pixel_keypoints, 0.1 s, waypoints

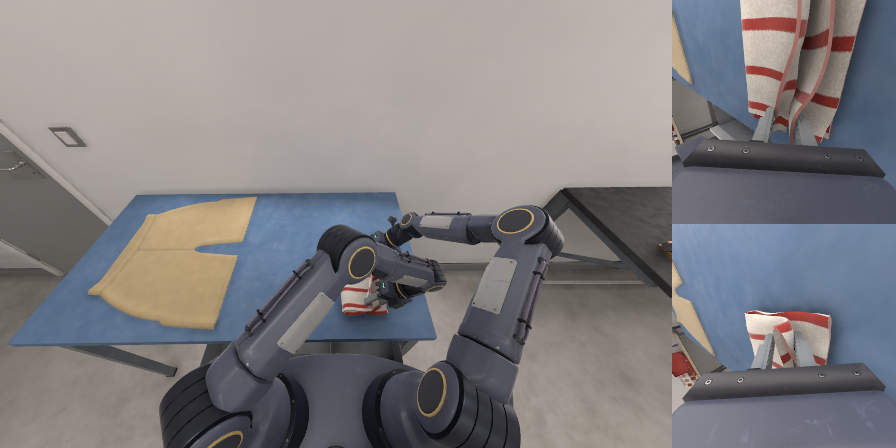R 117 122 862, -61 53 59, 79 40 47, 28. L 118 259 740, -62 53 58, 79 40 46, 28. Base. Camera 959, 0 -66 -75

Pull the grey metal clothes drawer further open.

R553523499 L563596499 B501500500
